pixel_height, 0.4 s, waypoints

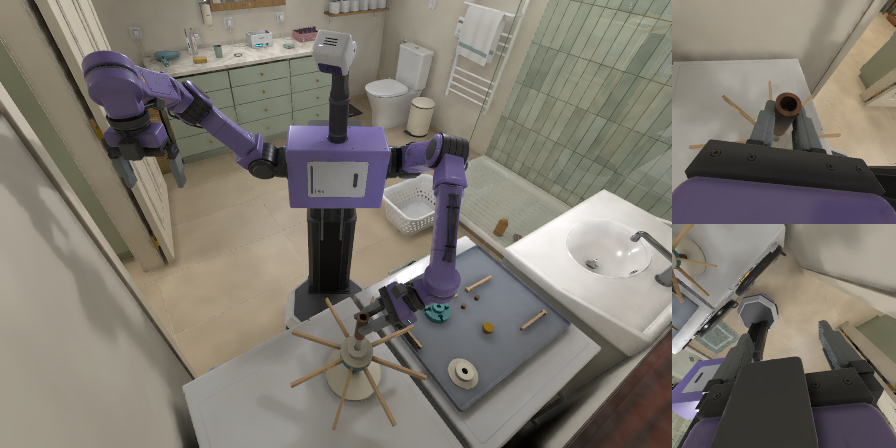R -370 441 567, 0 100 0, -100 0 -4, 94. L 92 724 394, -81 56 -20, -24 0 97, 27. Base. Camera 1022, 3 70 71, 100 -4 0

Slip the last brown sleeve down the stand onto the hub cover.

R155179581 L359335233500500500490 B500500500
